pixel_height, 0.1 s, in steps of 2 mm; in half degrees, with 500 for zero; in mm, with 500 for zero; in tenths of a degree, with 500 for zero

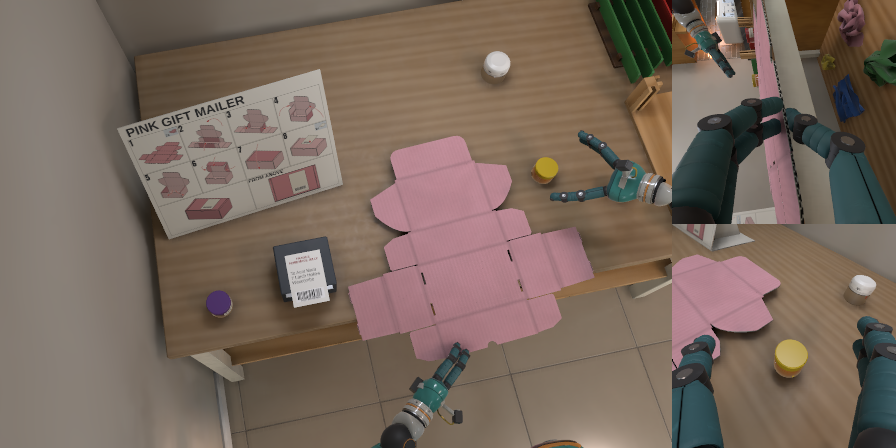R 510 1224 572, -76 43 49, 46 -17 87, 126, tips 0 -75 146, 12 74 147, -12 74 147. L 262 1357 194, 60 18 78, -19 98 -8, 0, tips 0 6 145, 12 -9 146, -12 -8 146. Base. Camera 2146, 0 94 34, 100 0 0

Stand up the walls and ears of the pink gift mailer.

R559165449505494501500t500500500i500500500m500500500 L455351389510500504500t500477486i500516492m500516492 B500500500
